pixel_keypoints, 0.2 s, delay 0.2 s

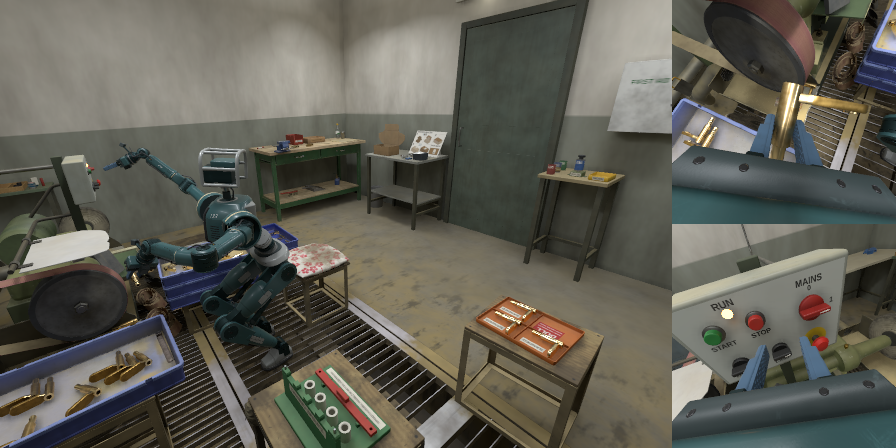R -1314 -322 1807, -86 45 -23, -40 -32 86, 44. L -870 222 1352, -64 63 44, 59 3 81, 27. Base. Camera 1437, -4 -93 -36

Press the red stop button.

R293402500 L309551500301575492295575508 B500500500
